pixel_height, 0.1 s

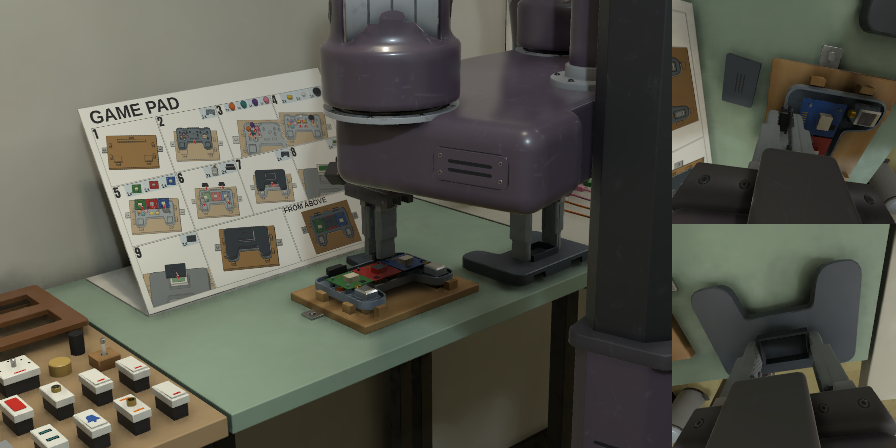R 274 511 1396, 0 100 0, 77 0 64, 57. L 45 498 1379, 0 100 0, 62 0 -79, 15. Base. Camera 546, -1 32 95, 100 4 0

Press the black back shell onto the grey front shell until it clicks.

R533234050500493500492 L374236065500493500500 B500500500
